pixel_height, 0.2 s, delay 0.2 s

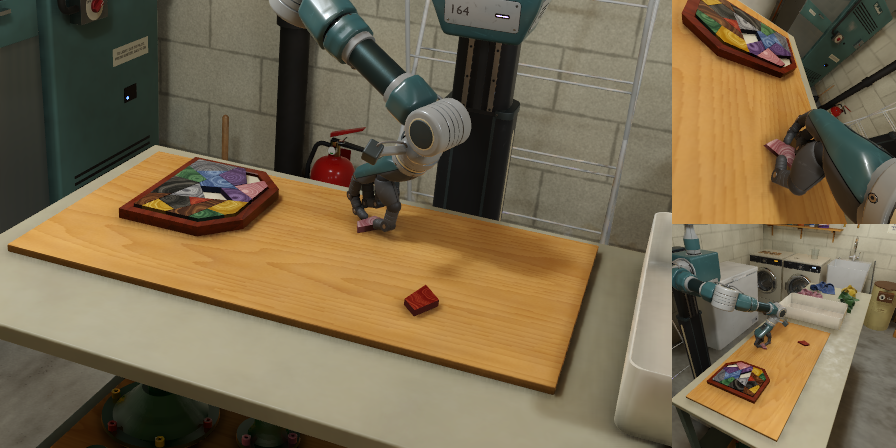R 98 642 1347, 0 100 0, -60 0 80, 10, tips 18 29 107, 18 64 108, 7 44 63, -10 41 57, -22 41 52. Base. Camera 656, 3 43 90, 100 -7 0

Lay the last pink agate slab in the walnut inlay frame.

R370220023500500500490t500507497i501492497m500501499r499501499l500501500 B500500500
